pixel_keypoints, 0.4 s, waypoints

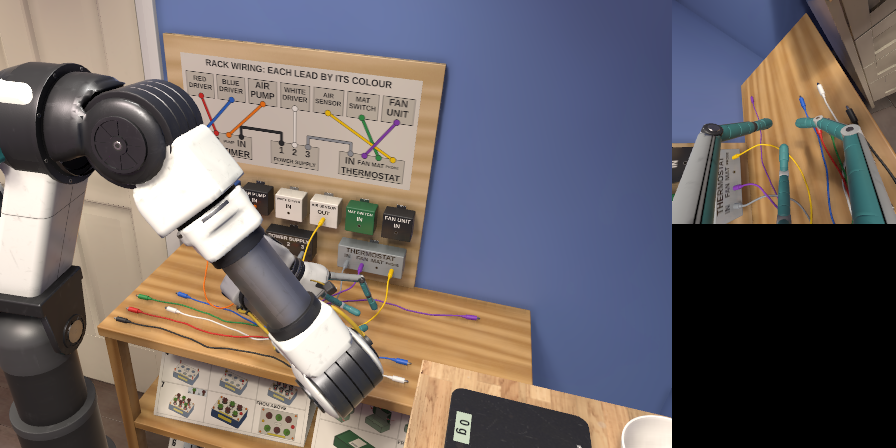R 61 197 1184, 69 49 53, -67 71 22, 41, tips 0 -27 200, 23 13 200, -24 14 200. Base. Camera 1629, 4 -87 -50

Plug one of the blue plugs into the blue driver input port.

R491613516541642499519669505t500500500m500500500 B500500500
